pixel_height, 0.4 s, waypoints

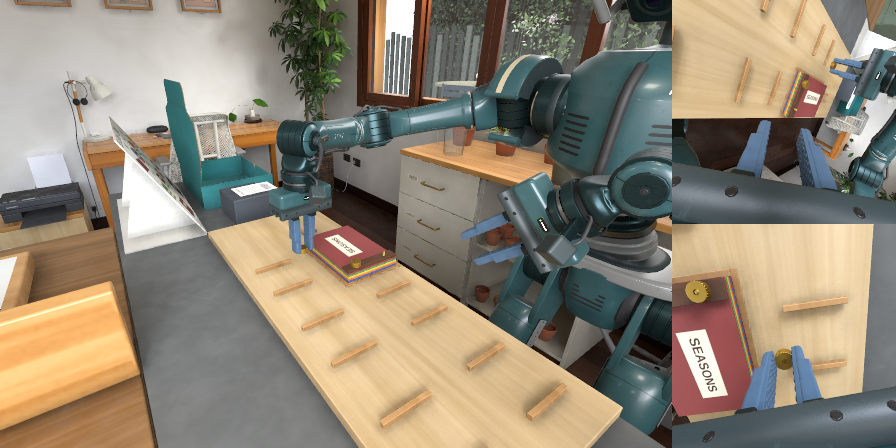R -71 340 626, -2 100 -1, -79 -2 -62, 18. L 202 253 457, -53 64 56, -44 -77 47, 30. Base. Camera 423, -1 43 90, 100 1 0

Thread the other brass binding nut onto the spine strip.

R352238083501479499482 L477244170
